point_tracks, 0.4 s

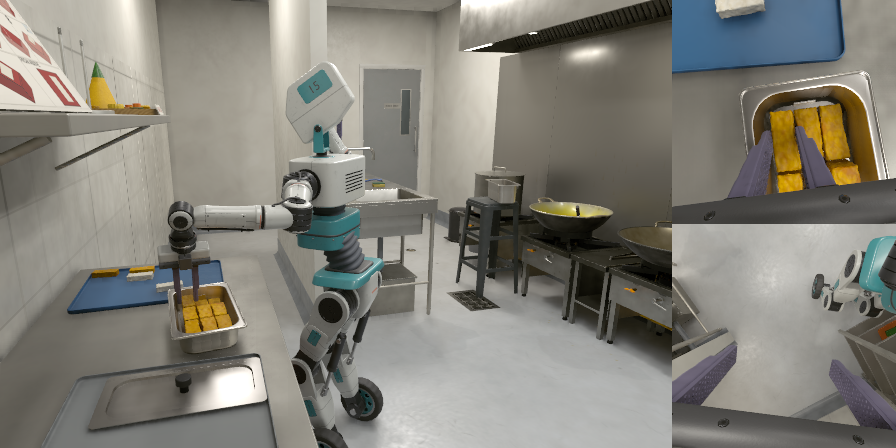R -13 -392 2201, 1 97 23, -42 21 -88, 128. L -417 205 1268, -9 87 48, 93 -9 35, 32. Base. Camera 555, -1 -97 -23
0: (332.1, 117.3, 2.173)
1: (338.6, 141.8, 2.266)
2: (325.6, 143.5, 2.135)
10: (183.8, 260.5, 1.210)
11: (196.2, 294.7, 1.277)
12: (176.8, 297.5, 1.259)
base: (0.000, 0.000, 0.000)

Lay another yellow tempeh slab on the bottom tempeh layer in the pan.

10: (183.3, 257.3, 1.209)
11: (196.6, 291.6, 1.276)
12: (175.6, 294.6, 1.256)
